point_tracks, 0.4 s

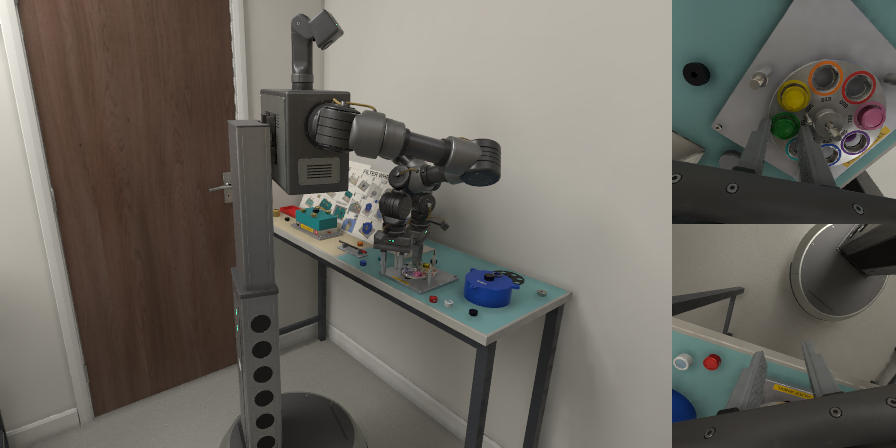R 171 144 1355, -1 95 30, -94 -11 32, 39. L 286 124 1558, -1 95 30, -48 26 -84, 30. Base. Camera 639, 1 -95 -30
0: (392.8, 232.9, 1.319)
1: (400.3, 271.4, 1.346)
2: (381.3, 268.6, 1.365)
10: (418.5, 225.7, 1.522)
11: (413.8, 260.5, 1.537)
12: (418.4, 255.9, 1.579)
base: (0.000, 0.000, 0.000)

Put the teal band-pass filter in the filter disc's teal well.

0: (392.7, 232.9, 1.319)
1: (400.3, 271.4, 1.346)
2: (381.3, 268.6, 1.365)
10: (408.4, 214.3, 1.542)
11: (403.5, 249.1, 1.553)
12: (409.1, 244.1, 1.603)
